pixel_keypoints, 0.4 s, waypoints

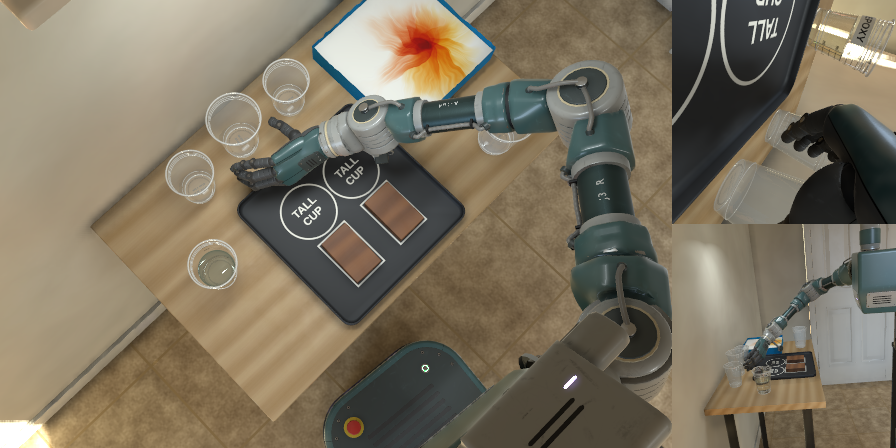R -129 -128 1233, -75 -36 55, -48 87 -9, 87, tips 15 -4 124, 21 98 126, 4 98 125, -13 99 122, -28 97 106. Base. Camera 1224, 1 -23 -97

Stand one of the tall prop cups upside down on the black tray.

R454407519421333518389416518t499500500i500500500m500501500r500500500l499502499 B500500500
